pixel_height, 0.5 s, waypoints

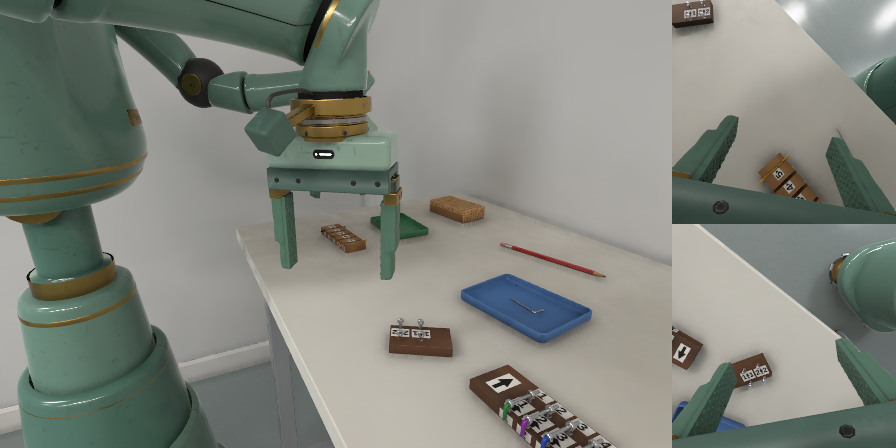R -6 163 367, -1 100 0, -95 -1 30, 90. L -4 172 682, -14 83 -54, -87 16 47, 80. Camera 295, -1 33 95, 100 4 0

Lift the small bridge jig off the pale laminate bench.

R361263122500458499497 L366181132485473512496
